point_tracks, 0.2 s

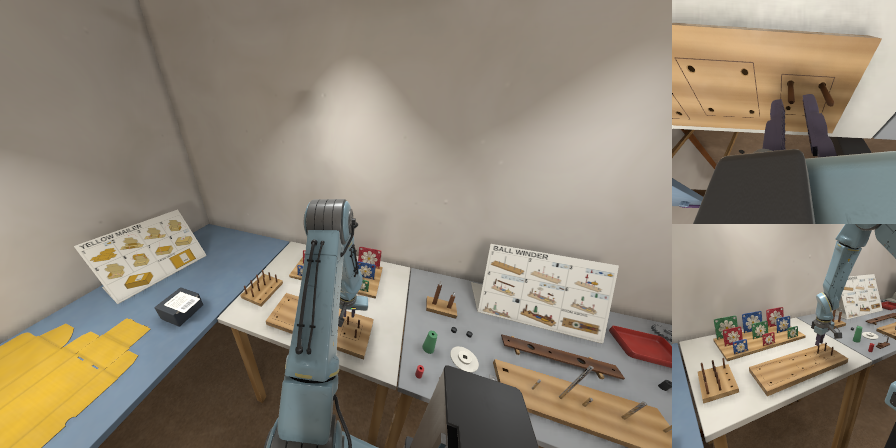R 40 347 868, 0 82 57, 100 4 -7, 20. Base. Camera 817, 0 -87 -49
0: (346.2, 292.6, 0.800)
1: (340.3, 312.1, 0.869)
2: (350.5, 312.9, 0.867)
base: (0.000, 0.000, 0.000)

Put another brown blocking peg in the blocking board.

0: (340.2, 282.5, 0.795)
1: (334.7, 303.0, 0.865)
2: (344.9, 303.5, 0.863)
